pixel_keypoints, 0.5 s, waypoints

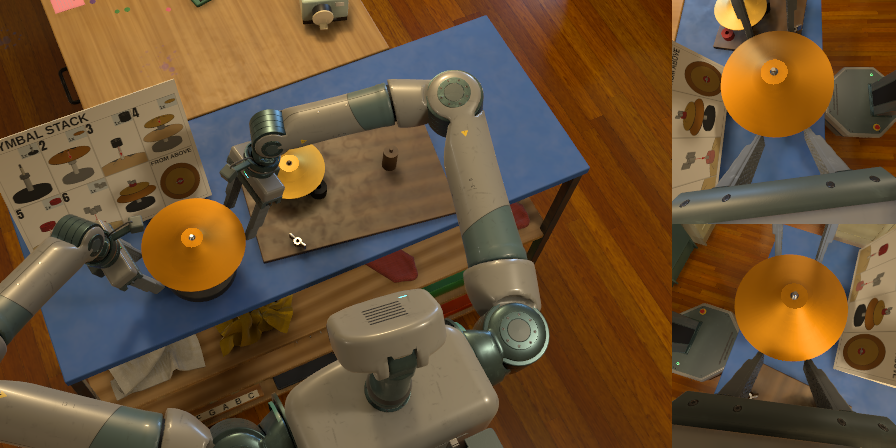R -197 -11 1802, -29 60 74, -56 -74 37, 72. L -376 94 1743, 25 27 93, 57 74 -37, 72. Base. Camera 1719, 2 -46 -89

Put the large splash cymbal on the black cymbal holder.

R418450521415527521394481519 L287561522325606522305557520 B500500500
